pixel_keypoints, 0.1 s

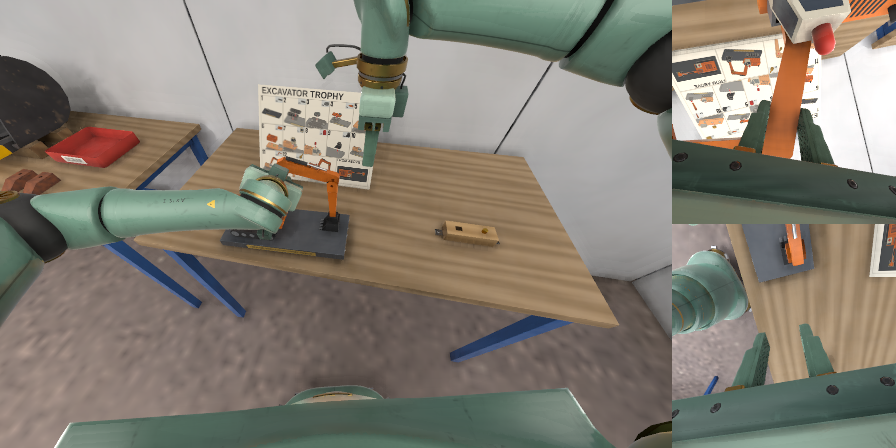R 63 -135 426, -1 63 78, 14 -77 62, 35. L -136 -111 539, -10 -41 91, -89 -37 -26, 31. Base. Camera 555, 0 -63 -78

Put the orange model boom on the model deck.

L434451505436425508452436502 B500500500
